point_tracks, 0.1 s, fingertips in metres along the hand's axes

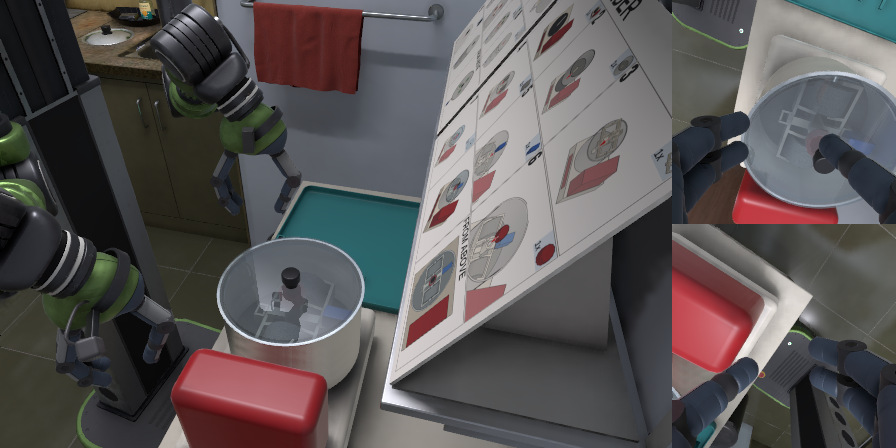R -240 156 557, 0 78 63, -91 25 -31, 35, tips 0 -27 145, 12 25 146, -12 25 146. L -117 -32 731, -4 83 56, 100 5 -1, 49, tips 0 34 145, 12 -32 147, -12 -33 147. Base. Camera 1556, 0 -77 -63
0: (91.5, 286.3, 0.482)
1: (149.5, 351.2, 0.566)
2: (98.8, 367.7, 0.549)
3 thumb: (0.000, -0.027, 0.145)
4 index: (0.012, 0.025, 0.146)
5 middle: (-0.012, 0.025, 0.146)
10: (252.3, 126.4, 0.663)
11: (279.6, 202.8, 0.731)
12: (233.4, 200.3, 0.731)
13 thumb: (0.000, 0.034, 0.145)
14 index: (0.012, -0.032, 0.147)
15 middle: (-0.012, -0.033, 0.147)
base: (0.000, 0.000, 0.000)

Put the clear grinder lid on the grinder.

0: (91.6, 286.9, 0.481)
1: (149.6, 351.7, 0.566)
2: (98.9, 368.2, 0.548)
3 thumb: (0.000, -0.026, 0.145)
10: (247.2, 120.7, 0.671)
11: (274.4, 197.1, 0.738)
12: (228.5, 193.5, 0.740)
13 thumb: (0.000, 0.034, 0.146)
14 index: (0.012, -0.033, 0.147)
